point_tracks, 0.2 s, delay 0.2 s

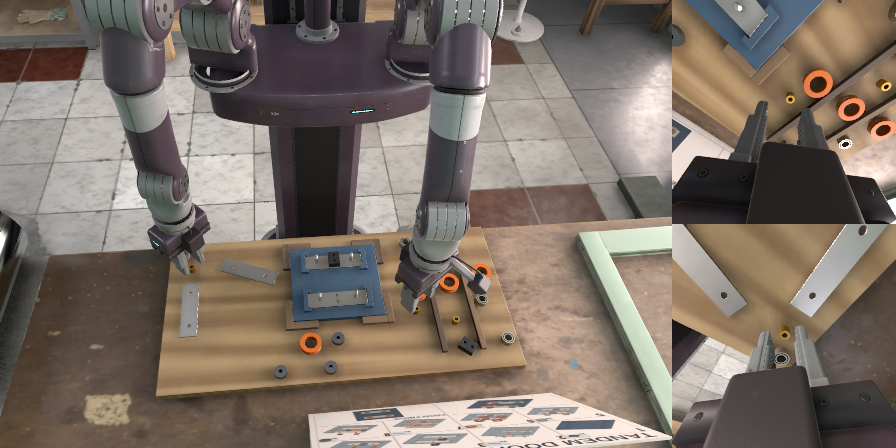R -278 70 1011, -3 62 79, -63 60 -49, 26. L 144 127 938, -3 61 79, 75 -51 43, 36. Base. Camera 899, 3 -62 -79
0: (175.8, 220.9, 0.916)
1: (198.0, 252.4, 1.022)
2: (179.4, 267.8, 1.000)
10: (428.5, 257.1, 0.843)
11: (427.4, 286.1, 0.950)
12: (405.6, 304.4, 0.926)
base: (0.000, 0.000, 0.000)

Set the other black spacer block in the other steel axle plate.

0: (175.7, 221.0, 0.916)
1: (198.0, 252.5, 1.022)
2: (179.4, 267.9, 1.000)
10: (475.6, 296.2, 0.832)
11: (465.1, 318.4, 0.943)
12: (453.9, 344.3, 0.911)
